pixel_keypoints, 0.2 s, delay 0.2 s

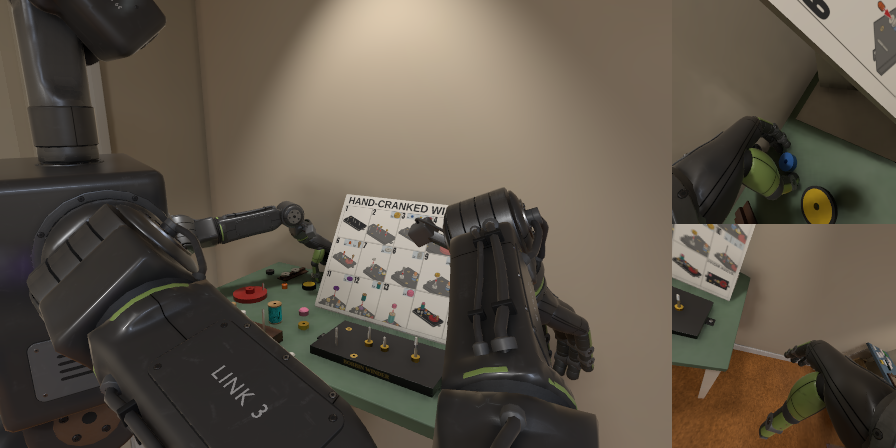R 216 178 499, 0 97 24, 84 -13 52, 96, tips 15 -12 123, 21 106 124, 4 106 125, -13 107 122, -28 104 102. L -25 153 1234, 1 97 25, -90 12 -43, 39, tips 15 -20 124, 24 -73 125, 6 -73 125, -10 -41 66, -22 -38 59. Base. Camera 1264, -1 -97 -24

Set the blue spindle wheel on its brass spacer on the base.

R694582500t500500500i500500500r500500500l500500500 L489518502482580503497576500t500495500i500505500m500505500r500500500l500500500 B500500500
